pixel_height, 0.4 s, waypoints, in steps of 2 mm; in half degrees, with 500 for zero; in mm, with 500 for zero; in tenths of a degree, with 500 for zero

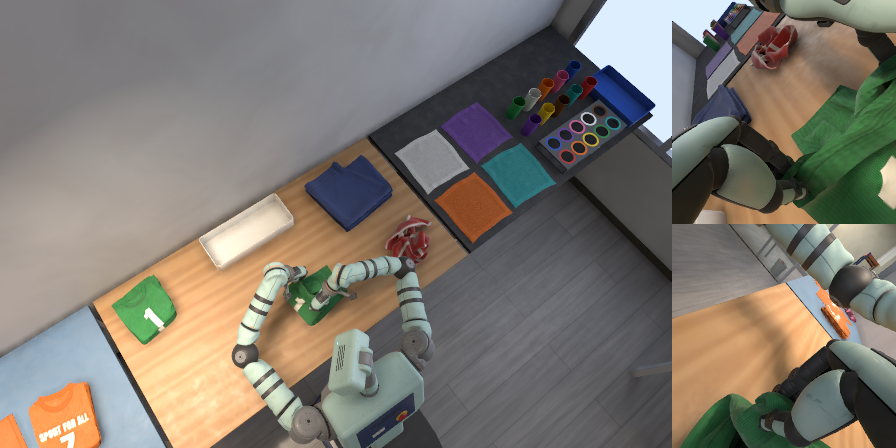R 26 1760 408, -10 99 -7, -78 -11 -62, 1, tips 12 25 104, 17 38 104, 3 40 106. L -47 1748 517, -6 100 -5, -79 -8 -60, 1, tips 14 -30 105, 18 -44 106, 4 -44 104. Base. Camera 2662, 5 92 39, 100 -5 0

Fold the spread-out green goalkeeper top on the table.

R321305445496501505499t506537481i497478486m502486491 L303276451498500503499t505463478i497525486m501511493 B500500500
